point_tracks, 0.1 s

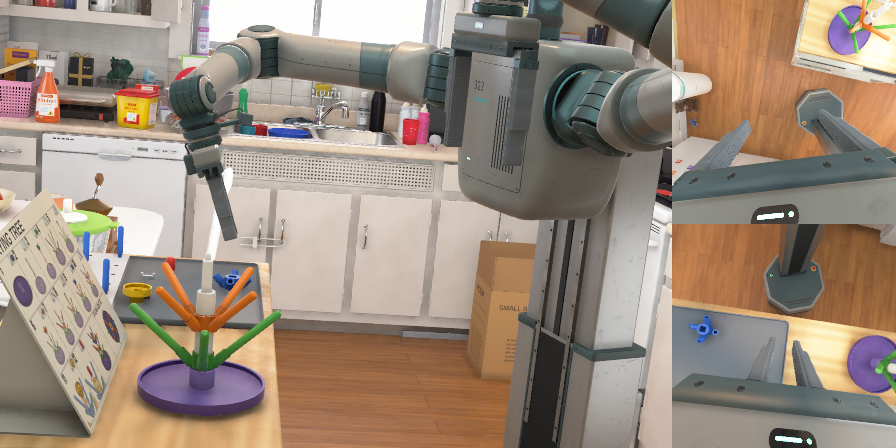R -199 14 1930, 24 95 19, 8 18 -98, 31. L 187 -99 1324, -9 97 22, -42 -23 88, 128. Camera 1519, 9 -97 -22
0: (211.5, 168.8, 1.907)
1: (228.9, 227.9, 1.955)
2: (228.3, 233.0, 1.905)
10: (491.7, 51.1, 1.298)
11: (450.8, 136.2, 1.389)
12: (513.5, 155.6, 1.259)

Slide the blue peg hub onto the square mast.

0: (202.4, 177.5, 1.980)
1: (227.3, 231.8, 2.028)
2: (224.7, 237.4, 1.978)
10: (491.7, 51.5, 1.298)
11: (450.8, 136.6, 1.389)
12: (513.5, 156.0, 1.259)
